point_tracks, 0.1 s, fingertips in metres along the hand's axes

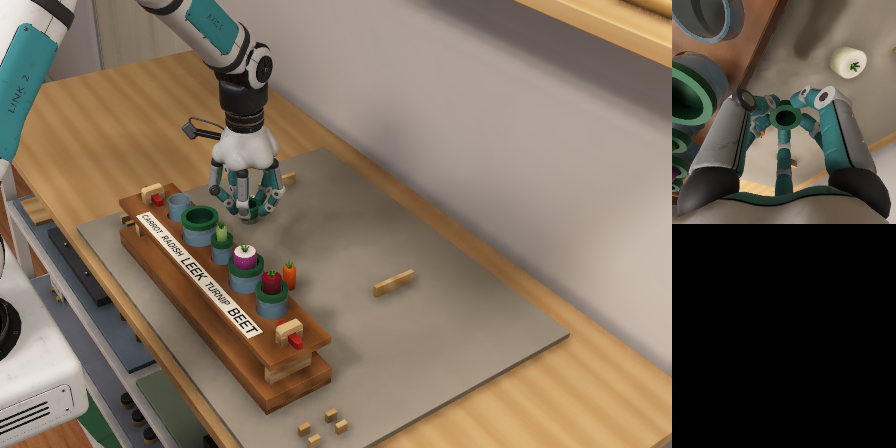R -146 -32 1355, -3 81 58, 96 -13 25, 33, tips 0 -21 147, 24 -7 146, 16 21 147, -15 21 147, -23 -8 146. Base. Camera 1729, 4 -82 -58
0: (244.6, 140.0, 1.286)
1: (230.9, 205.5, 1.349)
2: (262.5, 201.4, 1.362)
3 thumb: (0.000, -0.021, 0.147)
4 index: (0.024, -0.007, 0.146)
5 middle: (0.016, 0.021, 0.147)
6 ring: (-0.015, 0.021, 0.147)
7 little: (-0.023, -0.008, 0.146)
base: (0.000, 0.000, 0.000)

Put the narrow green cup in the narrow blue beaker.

0: (214.7, 119.4, 1.260)
1: (206.3, 186.7, 1.324)
2: (229.9, 183.8, 1.333)
3 thumb: (0.000, -0.011, 0.142)
4 index: (0.013, -0.004, 0.141)
5 middle: (0.007, 0.010, 0.141)
6 ring: (-0.006, 0.009, 0.140)
7 little: (-0.011, -0.004, 0.141)
